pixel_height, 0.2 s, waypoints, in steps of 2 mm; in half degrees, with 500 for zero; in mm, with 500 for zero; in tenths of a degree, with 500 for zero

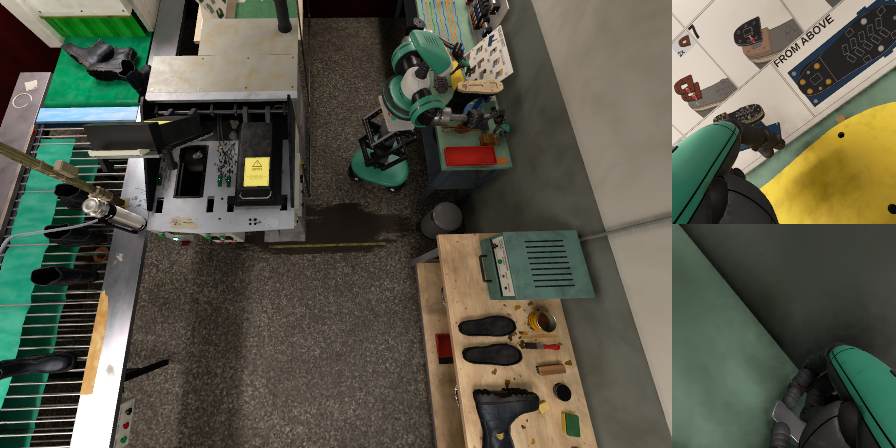R 1208 1670 1146, 0 95 -32, 100 1 2, 6, tips 18 32 106, 18 60 108, 6 44 70, -10 40 62, -21 39 56. L 969 1622 1664, 0 100 0, -100 0 -3, 96, tips 15 12 123, 23 -106 124, 6 -106 125, -10 -40 66, -21 -39 60. Base. Camera 2448, 1 96 27, 100 -1 0

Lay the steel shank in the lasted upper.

R496135389500500500496t500502499i500496499m500500497r500501498l500501499 L458073413t500500500i499500500m500500500r500500501l500500500 B500500500
